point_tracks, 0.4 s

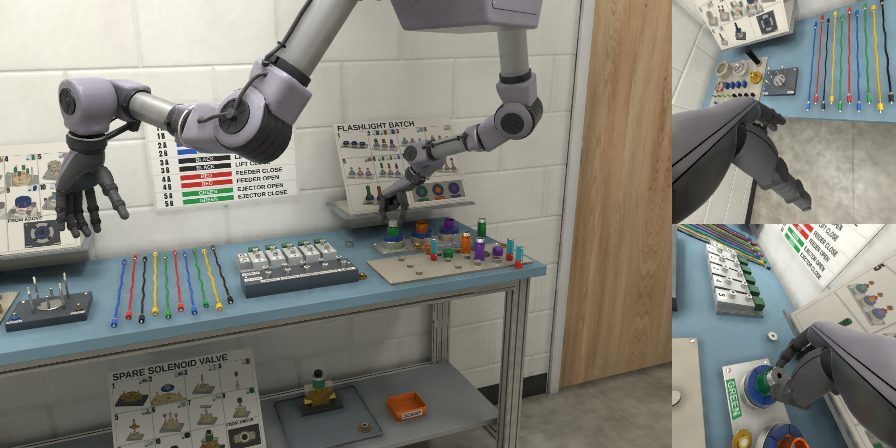R 172 -12 1635, 2 96 28, -88 -12 46, 13, tips 15 26 124, 22 64 125, 5 45 62, -12 42 56, -28 40 50. L -422 -5 1002, 35 93 8, 76 -24 -60, 96, tips 15 12 123, 26 -105 124, 5 -106 125, -16 -106 122, -40 -102 103. Base. Camera 1402, -3 -96 -28
0: (392.7, 179.9, 1.602)
1: (397.3, 219.7, 1.628)
2: (387.1, 218.5, 1.642)
3: (0.015, 0.026, 0.124)
4: (0.022, 0.064, 0.125)
5: (0.005, 0.045, 0.062)
6: (-0.012, 0.042, 0.056)
7: (-0.028, 0.040, 0.050)
10: (80.8, 158.6, 0.993)
11: (122.3, 212.3, 0.967)
12: (90.2, 227.4, 1.036)
13: (0.015, 0.012, 0.123)
14: (0.026, -0.105, 0.124)
15: (0.005, -0.106, 0.125)
16: (-0.016, -0.106, 0.122)
17: (-0.040, -0.102, 0.103)
base: (0.000, 0.000, 0.000)

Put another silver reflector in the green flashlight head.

0: (392.6, 182.2, 1.604)
1: (395.2, 221.8, 1.632)
2: (389.0, 221.0, 1.641)
3: (0.016, 0.034, 0.123)
4: (0.021, 0.055, 0.123)
6: (-0.012, 0.043, 0.056)
7: (-0.027, 0.040, 0.051)
10: (80.7, 158.6, 0.992)
11: (122.2, 212.3, 0.966)
12: (90.0, 227.4, 1.036)
